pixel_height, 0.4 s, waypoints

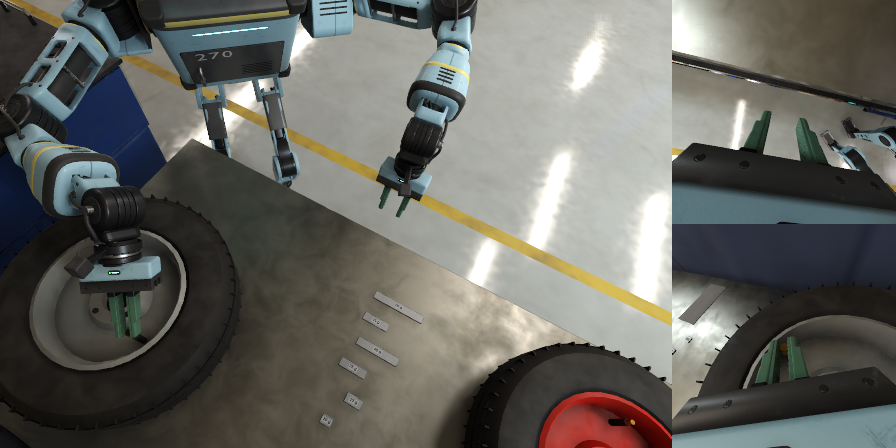R -309 668 146, 6 61 -79, -100 0 -8, 12. L 192 778 475, -12 97 -22, -88 1 48, 36. Camera 974, 6 88 48, 100 -7 0

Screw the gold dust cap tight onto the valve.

R128328305501500500519 L390206196
